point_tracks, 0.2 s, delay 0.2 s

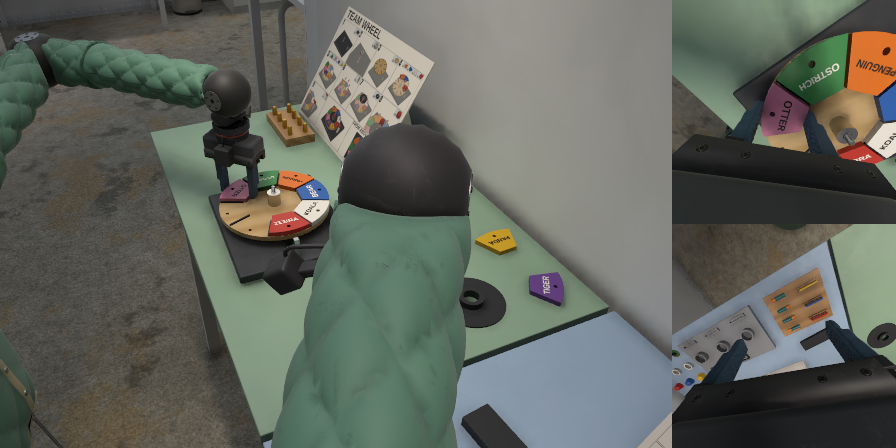R 46 144 504, 1 80 60, -15 -59 79, 110. L -196 -72 1179, 1 80 60, 92 23 -32, 56. Base. Camera 706, -1 -80 -60
0: (395.7, 287.8, 0.432)
1: (406.7, 456.5, 0.453)
2: (372.7, 333.2, 0.555)
10: (232.1, 135.2, 1.107)
11: (255.2, 191.6, 1.166)
12: (222.8, 183.5, 1.191)
base: (0.000, 0.000, 0.000)

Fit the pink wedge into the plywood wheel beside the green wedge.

0: (396.1, 288.1, 0.432)
1: (407.0, 456.7, 0.453)
2: (372.9, 333.3, 0.555)
10: (232.3, 135.4, 1.107)
11: (258.1, 192.5, 1.165)
12: (220.2, 183.1, 1.194)
